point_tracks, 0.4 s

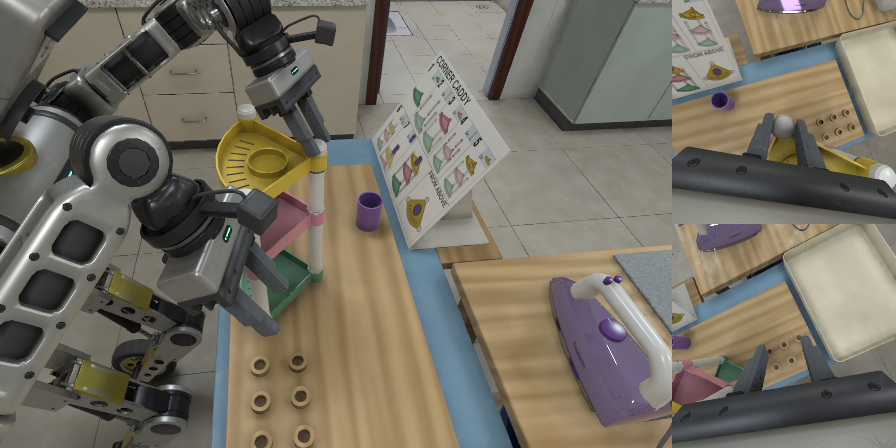R -69 84 455, 46 65 60, -9 71 -70, 44. L -29 -124 643, 43 76 49, -38 65 -66, 28. Camera 726, 4 -69 -72
0: (195.7, 230.0, 0.383)
1: (275.6, 278.1, 0.477)
2: (263.7, 328.9, 0.433)
10: (275.4, 65.8, 0.584)
11: (308.6, 149.2, 0.627)
12: (321.9, 132.5, 0.658)

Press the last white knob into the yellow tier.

0: (195.7, 230.2, 0.383)
1: (275.5, 278.2, 0.478)
2: (263.6, 329.1, 0.433)
10: (275.8, 69.2, 0.587)
11: (306.3, 154.9, 0.625)
12: (324.0, 132.6, 0.667)
